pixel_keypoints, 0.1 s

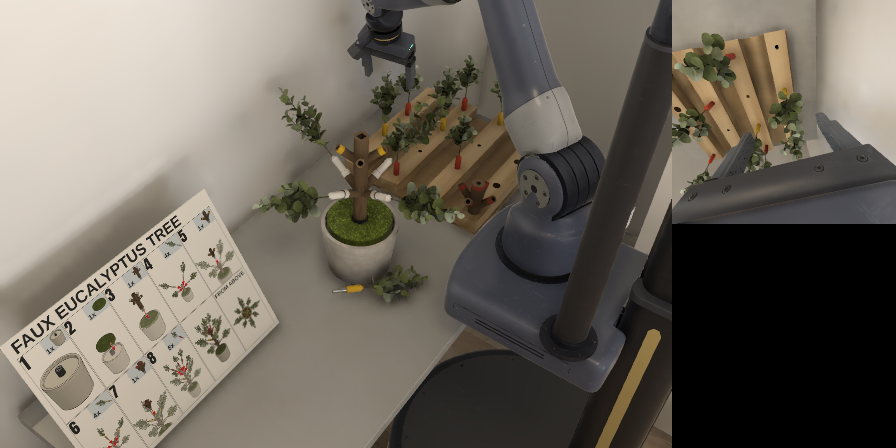R 115 -319 1683, 12 55 83, -87 -35 36, 90. Base. Camera 1173, -1 -71 -71

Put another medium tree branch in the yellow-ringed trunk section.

R549238520576309519531286519 B500500500
